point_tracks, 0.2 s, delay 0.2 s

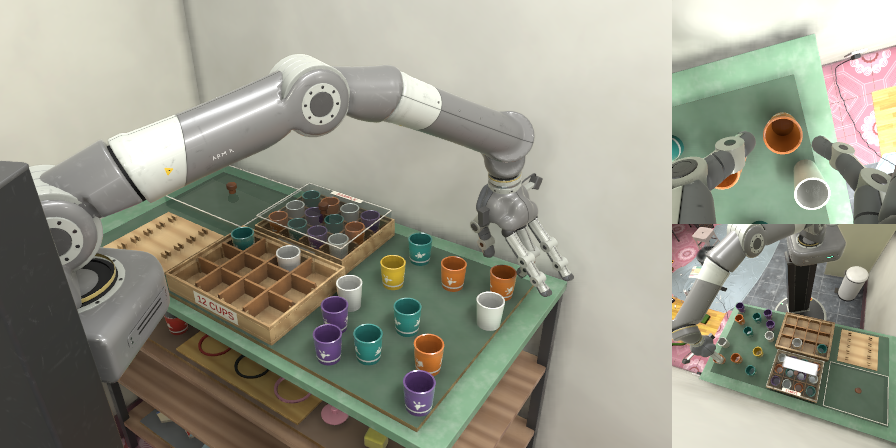R 343 69 1252, 16 80 58, 56 40 -72, 65, tips 0 -45 176, 30 125 157, 0 43 178, -30 125 157. Base. Camera 835, -5 -85 -52
0: (503.9, 208.8, 1.183)
1: (488.7, 248.1, 1.283)
2: (520.6, 266.6, 1.222)
3: (0.000, -0.045, 0.176)
4: (0.030, 0.125, 0.157)
5: (0.000, 0.043, 0.178)
6: (-0.030, 0.125, 0.157)
base: (0.000, 0.000, 0.000)

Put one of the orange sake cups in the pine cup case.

0: (502.5, 219.3, 1.196)
1: (487.4, 257.2, 1.296)
2: (519.4, 276.3, 1.234)
4: (0.030, 0.125, 0.156)
5: (0.000, 0.043, 0.179)
